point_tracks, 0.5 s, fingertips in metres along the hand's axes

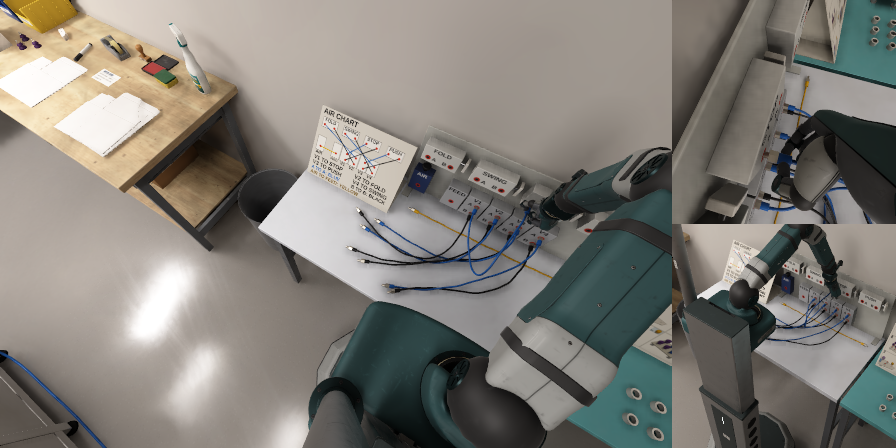R 579 -42 881, -19 -28 94, 56 76 34, 2, tips 14 34 106, 19 57 107, 7 45 62. Base. Camera 1846, 0 -44 -90
0: (559.3, 220.2, 0.768)
1: (522.1, 206.7, 0.877)
2: (524.4, 212.2, 0.884)
3 thumb: (0.014, 0.034, 0.106)
4 index: (0.019, 0.057, 0.107)
5 middle: (0.007, 0.045, 0.062)
base: (0.000, 0.000, 0.000)

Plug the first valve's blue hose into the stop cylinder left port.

0: (559.7, 219.0, 0.768)
1: (522.5, 206.0, 0.877)
2: (524.7, 211.2, 0.884)
3 thumb: (0.016, 0.048, 0.099)
4 index: (0.021, 0.046, 0.101)
5 middle: (0.007, 0.045, 0.063)
